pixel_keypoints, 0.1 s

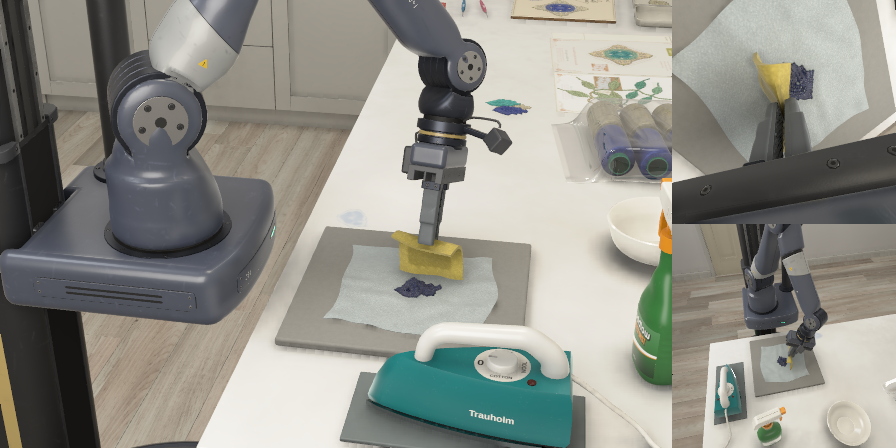R 122 15 1400, -13 98 13, -37 8 -93, 5. Camera 747, -1 -88 -47

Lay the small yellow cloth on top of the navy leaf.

R598404493589537494582540491
